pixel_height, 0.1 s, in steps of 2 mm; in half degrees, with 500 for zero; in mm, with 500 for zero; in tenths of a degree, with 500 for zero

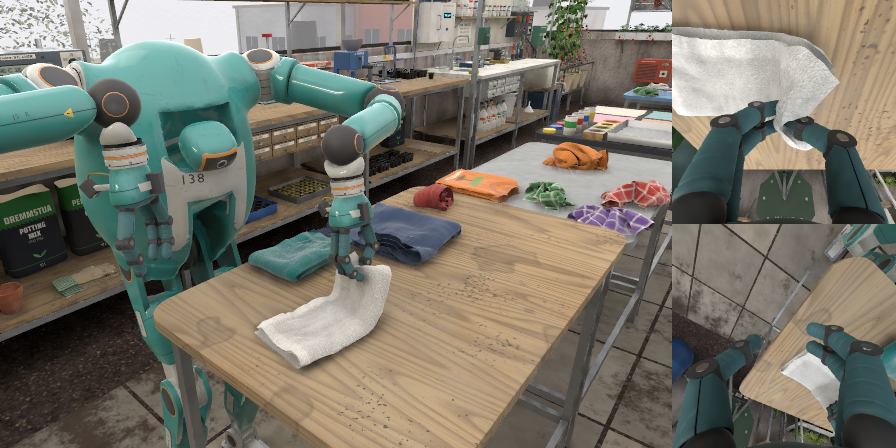R -295 341 669, 9 99 -10, 9 9 99, 50, tips 0 -34 145, 12 32 146, -12 33 147. L 38 433 784, 12 98 -18, 75 2 66, 0, tips 0 6 142, 12 -8 144, -12 -9 145. Base. Camera 1317, 0 39 92, 100 1 0

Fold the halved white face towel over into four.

R149257488500500500501t500500500m500500500 L349269448506498494500t500484491i500514494m500514493 B500500500
